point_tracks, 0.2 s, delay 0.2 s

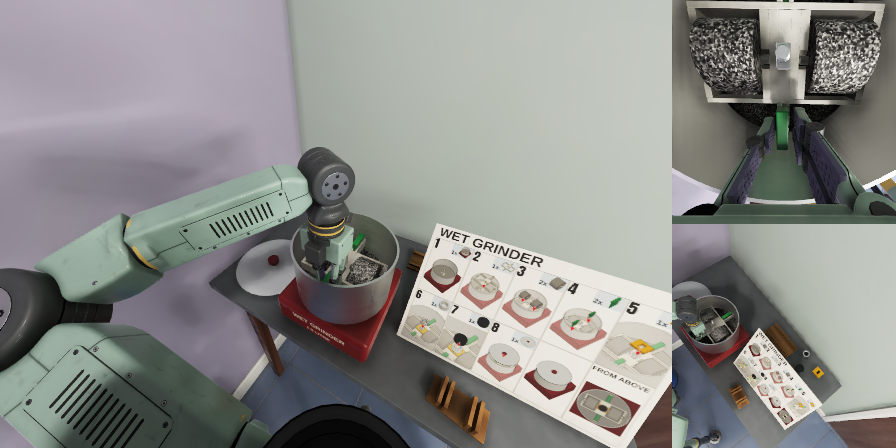R -18 121 485, -1 78 63, 86 32 -39, 23. Base. Camera 581, 0 -78 -62
0: (325.8, 237.8, 0.410)
1: (318.4, 274.7, 0.493)
2: (335.2, 283.1, 0.476)
base: (0.000, 0.000, 0.000)

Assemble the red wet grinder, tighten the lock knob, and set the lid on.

0: (325.6, 237.8, 0.409)
1: (317.4, 274.2, 0.494)
2: (336.2, 283.4, 0.475)
